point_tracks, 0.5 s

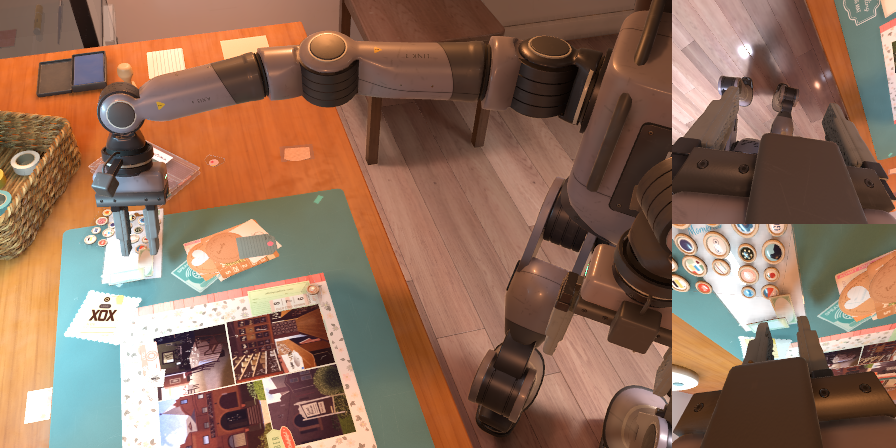R -292 31 1004, 0 91 43, 99 -4 10, 29. L 262 128 650, 0 68 73, -90 -32 29, 94. Camera 1547, 0 -68 -73
0: (129.0, 168.2, 0.953)
1: (122.1, 244.5, 1.001)
2: (156.1, 243.1, 1.006)
10: (649.0, 278.4, 0.563)
11: (547.7, 334.5, 0.667)
12: (668.2, 378.7, 0.634)

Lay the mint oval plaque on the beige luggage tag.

0: (132.8, 181.8, 0.970)
1: (126.7, 256.4, 1.019)
2: (160.1, 254.5, 1.023)
